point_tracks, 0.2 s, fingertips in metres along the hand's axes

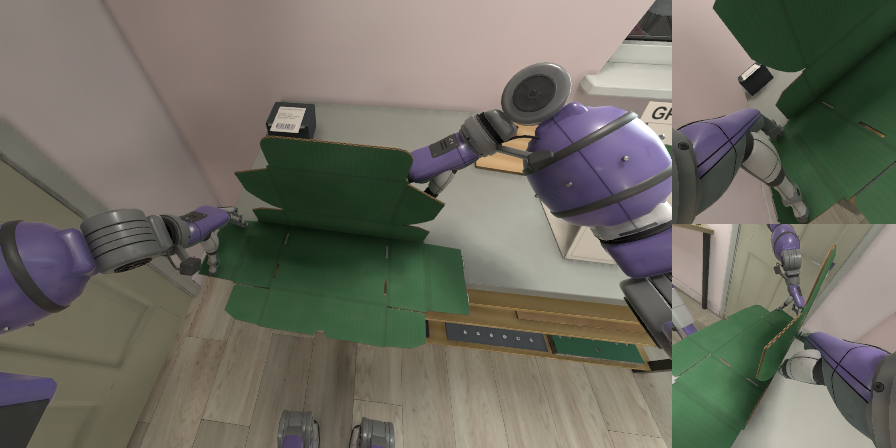R 150 -34 475, 0 62 78, -100 -4 3, 59, tips 23 74 105, 25 144 97, 4 153 102, -18 145 97. L -232 45 551, 1 53 85, -29 81 -51, 96, tips 15 13 121, 24 -106 124, 6 -106 125, -10 -40 66. Base. Head 5 55. Camera 1292, 0 -57 -82
0: (435.6, 149.9, 0.381)
1: (437.2, 205.5, 0.474)
2: (394.1, 203.7, 0.476)
3 thumb: (0.023, 0.074, 0.105)
4 index: (0.025, 0.144, 0.097)
5 middle: (0.004, 0.153, 0.102)
6 ring: (-0.018, 0.145, 0.097)
10: (202.0, 212.1, 0.449)
11: (212.6, 268.2, 0.521)
12: (240.0, 222.1, 0.580)
13 thumb: (0.015, 0.013, 0.121)
14 index: (0.024, -0.106, 0.124)
15 middle: (0.006, -0.106, 0.125)
16 ring: (-0.010, -0.040, 0.066)
base: (0.000, 0.000, 0.000)
head: (0.094, 0.966)

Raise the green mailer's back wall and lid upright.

0: (427.2, 175.6, 0.380)
1: (436.7, 224.1, 0.471)
2: (392.5, 223.5, 0.481)
4 index: (0.030, 0.146, 0.092)
10: (204.3, 215.7, 0.459)
11: (213.7, 271.4, 0.528)
12: (240.9, 226.2, 0.589)
13 thumb: (0.016, 0.011, 0.122)
15 middle: (0.006, -0.108, 0.127)
head: (0.091, 0.965)
